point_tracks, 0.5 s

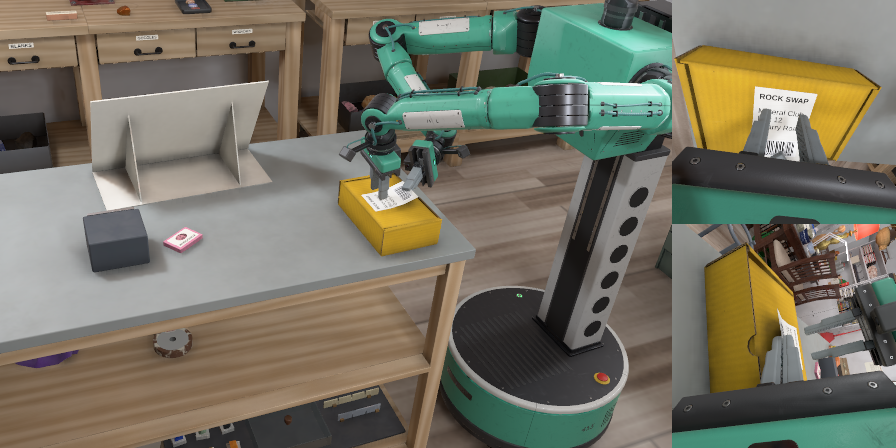R 172 -86 1726, -46 66 -59, -21 -73 -65, 0. L 100 -81 1676, 2 73 68, -40 -62 67, 30. Base. Camera 1823, 7 -83 -56
0: (426.3, 156.7, 1.796)
1: (407.5, 190.4, 1.732)
2: (406.2, 184.0, 1.719)
10: (379.4, 146.7, 1.594)
11: (373.4, 182.0, 1.693)
12: (382.9, 194.5, 1.659)
base: (0.000, 0.000, 0.000)

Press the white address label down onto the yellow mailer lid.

0: (426.6, 156.5, 1.796)
1: (407.7, 190.2, 1.732)
2: (406.5, 183.8, 1.719)
10: (378.1, 155.9, 1.614)
11: (372.1, 190.2, 1.712)
12: (381.5, 202.8, 1.679)
